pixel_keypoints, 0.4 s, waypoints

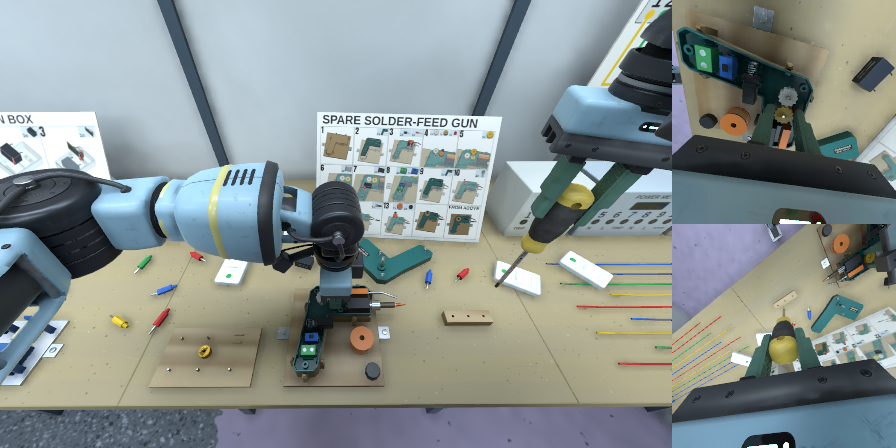R 263 -17 293, -1 71 70, -94 -24 23, 31. L -1 136 485, -1 71 71, -1 -71 71, 27. Base. Head 0 45. Camera 497, 0 -71 -71

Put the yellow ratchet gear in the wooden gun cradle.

R815314499734479512714473487 L499544494498589492498617500 B500500500 E500499
